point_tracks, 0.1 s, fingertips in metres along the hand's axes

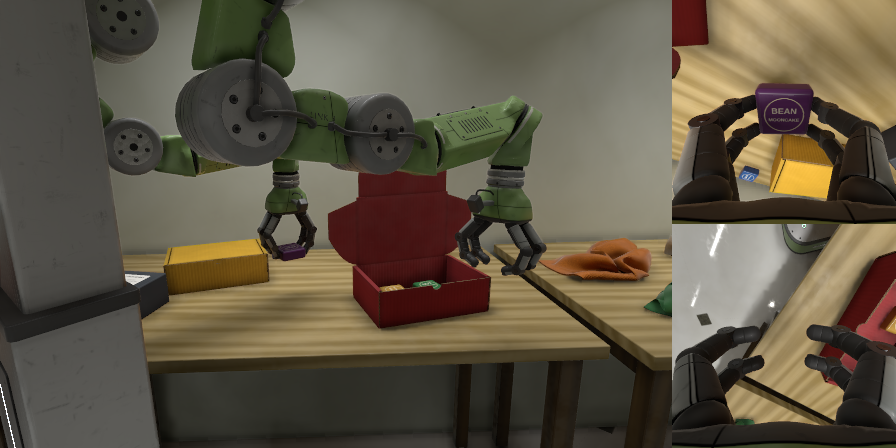R 282 82 728, -5 98 17, -61 -16 78, 45, tips 18 -31 131, 18 30 131, -18 31 130, -18 -31 130. L -113 57 961, -1 96 29, -87 14 -48, 53, tips 18 34 146, 18 -35 146, -18 -34 146, -18 34 146. Base. Camera 402, -3 -97 -23
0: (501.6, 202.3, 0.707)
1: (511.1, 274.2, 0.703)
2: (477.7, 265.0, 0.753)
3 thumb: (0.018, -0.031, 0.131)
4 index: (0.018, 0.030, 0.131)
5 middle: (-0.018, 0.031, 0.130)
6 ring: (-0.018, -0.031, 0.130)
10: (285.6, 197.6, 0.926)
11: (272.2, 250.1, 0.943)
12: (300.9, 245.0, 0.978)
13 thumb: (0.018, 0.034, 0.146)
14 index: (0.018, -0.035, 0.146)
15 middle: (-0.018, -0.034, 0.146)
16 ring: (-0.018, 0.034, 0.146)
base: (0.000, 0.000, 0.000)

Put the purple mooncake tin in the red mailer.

0: (501.3, 202.2, 0.707)
1: (511.0, 274.1, 0.702)
2: (477.4, 264.9, 0.753)
3 thumb: (0.018, -0.031, 0.130)
4 index: (0.018, 0.031, 0.130)
10: (287.1, 201.6, 0.877)
11: (276.2, 256.3, 0.898)
12: (300.7, 252.2, 0.924)
13 thumb: (0.018, 0.021, 0.143)
14 index: (0.018, -0.016, 0.142)
15 middle: (-0.018, -0.015, 0.142)
16 ring: (-0.018, 0.015, 0.142)
